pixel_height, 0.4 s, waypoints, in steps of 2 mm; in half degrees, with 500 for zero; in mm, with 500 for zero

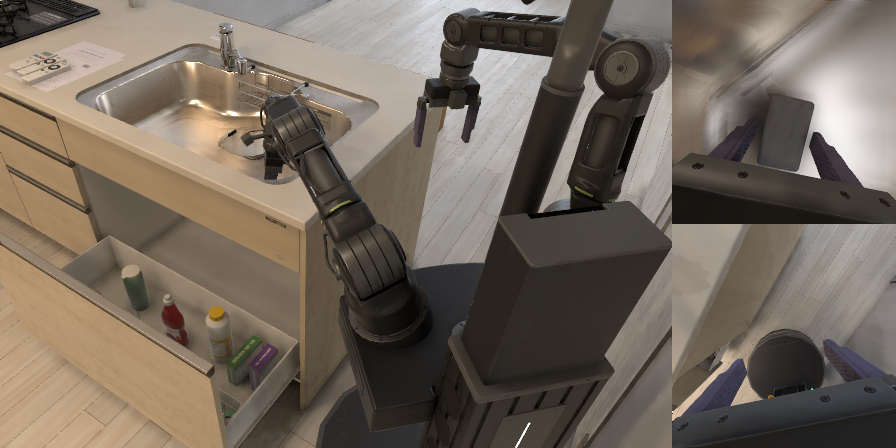R 278 654 1077, 0 100 0, 97 0 23, 110. L -155 940 1233, -14 99 -2, -13 0 99, 76. Camera 1641, 3 65 76, 100 -4 0

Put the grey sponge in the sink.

R441137493500500500500 L269155419
